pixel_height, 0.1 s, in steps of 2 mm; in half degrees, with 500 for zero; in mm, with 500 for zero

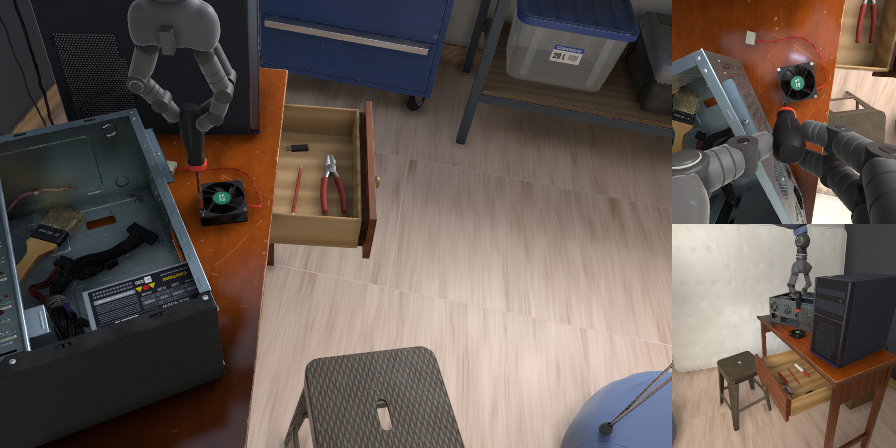R -166 546 682, 2 100 -1, 100 -2 0, 22, tips 0 -20 174, 15 24 176, -15 24 177. Camera 1470, 6 75 66, 100 -8 0

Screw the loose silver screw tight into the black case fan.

R188118454500548500486t500529486i500476491m500474490
